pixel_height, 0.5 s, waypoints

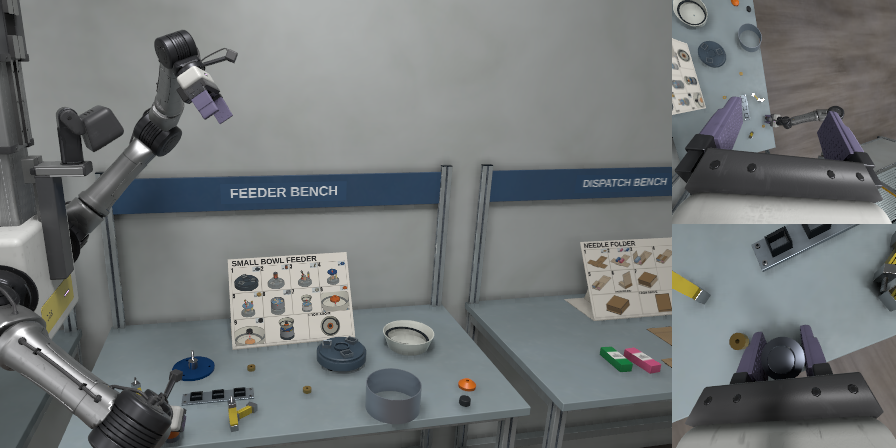R -400 880 1139, 5 71 70, 100 0 -8, 39. L -273 119 1246, 55 80 -23, -11 -20 -97, 94. Base. Camera 922, 0 29 96, 100 -2 0

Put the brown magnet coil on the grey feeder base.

R168380164500500500490 L216112803
